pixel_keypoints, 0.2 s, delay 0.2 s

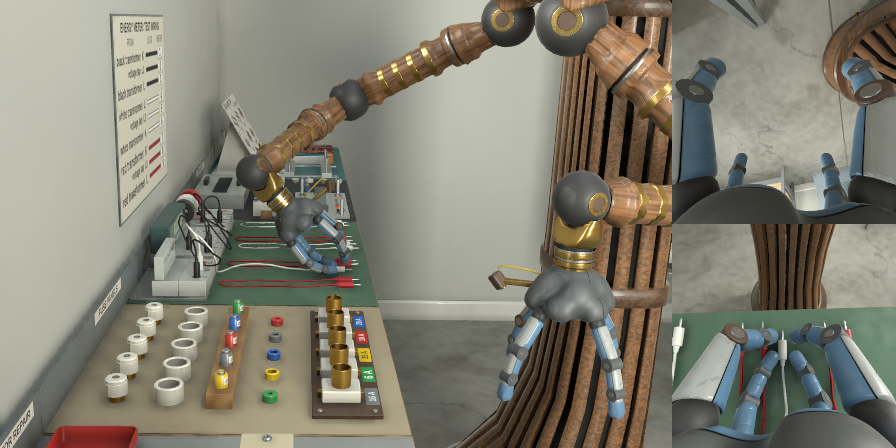R 2 85 1833, 67 72 19, -52 64 -57, 32, tips 0 -26 179, 26 0 179, 0 26 179, -25 0 179. L 348 236 1212, -3 97 26, -47 -24 85, 195, tips 0 110 179, 110 0 179, 0 -110 179, -110 0 179. Base. Camera 576, 3 -97 -25

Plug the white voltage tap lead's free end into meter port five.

R465501501504547499496563504t500509499i493500500m500494500r507500500 L730617500 B500500500
